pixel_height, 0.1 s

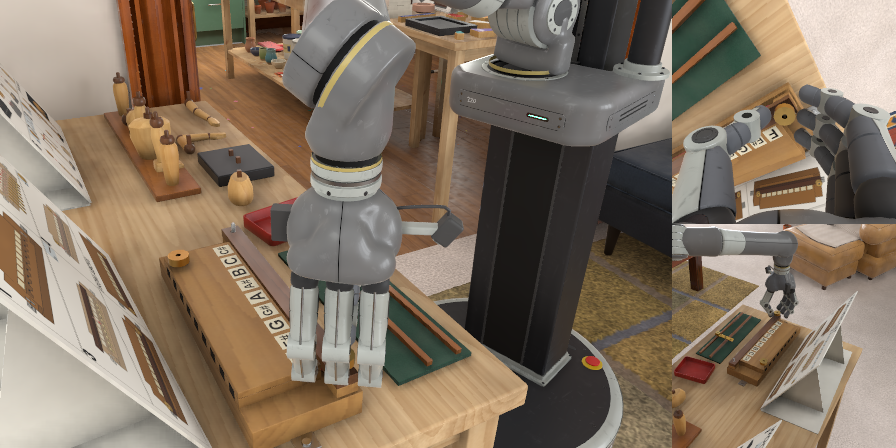R 11 395 474, 0 100 0, -10 0 -100, 31, tips 0 -28 176, 30 25 178, 0 26 178, -30 25 178. Camera 476, 1 48 88, 100 -1 0

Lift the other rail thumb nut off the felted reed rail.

R341346080500548499500t500501500i500500500m500501500r500500500
